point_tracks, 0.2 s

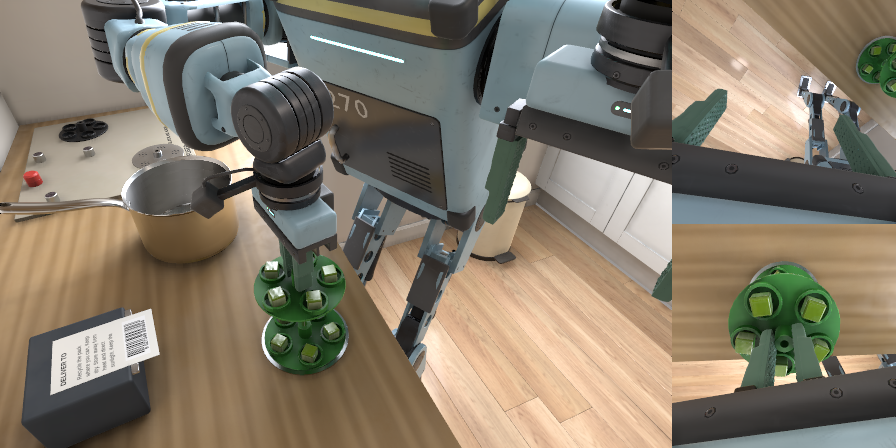R -47 60 513, 0 77 64, -54 -54 65, 18. L 173 11 303, 1 77 64, -74 -42 52, 110. Base. Camera 506, -1 -77 -64
0: (289.4, 192.5, 0.437)
1: (304.2, 281.7, 0.501)
2: (289.5, 262.7, 0.526)
10: (652.9, 72.5, 0.226)
11: (489.9, 202.2, 0.336)
12: (678.4, 282.0, 0.269)
base: (0.000, 0.000, 0.000)

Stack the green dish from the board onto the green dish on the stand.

0: (290.2, 200.7, 0.443)
1: (303.9, 286.6, 0.509)
2: (290.9, 269.6, 0.531)
10: (653.3, 72.4, 0.226)
11: (490.0, 202.2, 0.336)
12: (678.6, 282.0, 0.269)
